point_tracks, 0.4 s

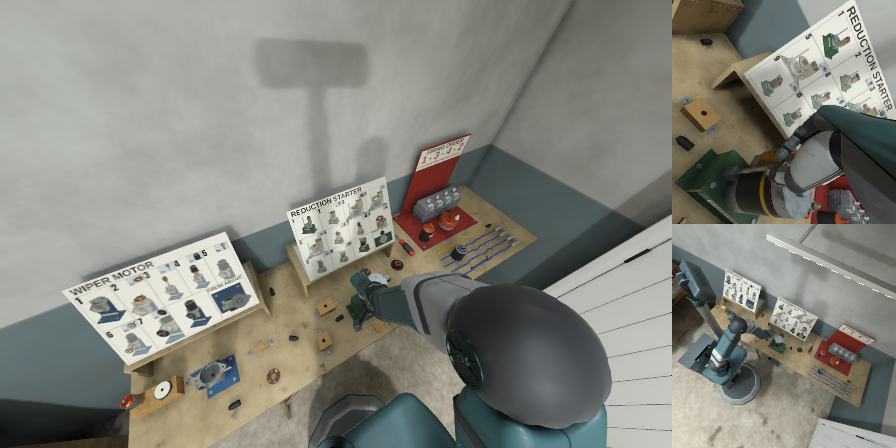R 93 230 757, 22 53 82, -49 -67 56, 2, tips 17 35 124, 16 61 125, 7 44 74. Base. Head 62 50. Camera 961, 0 -64 -76
0: (357.7, 279.6, 0.659)
1: (364.3, 293.9, 0.751)
2: (360.6, 288.3, 0.764)
3: (0.017, 0.035, 0.124)
4: (0.016, 0.061, 0.125)
5: (0.007, 0.044, 0.074)
base: (0.000, 0.000, 0.000)
head: (1.081, 0.871)

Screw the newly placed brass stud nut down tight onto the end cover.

0: (361.8, 277.3, 0.664)
1: (368.1, 292.4, 0.755)
2: (364.0, 286.1, 0.769)
3: (0.015, 0.033, 0.124)
4: (0.015, 0.061, 0.125)
5: (0.006, 0.043, 0.073)
base: (0.000, 0.000, 0.001)
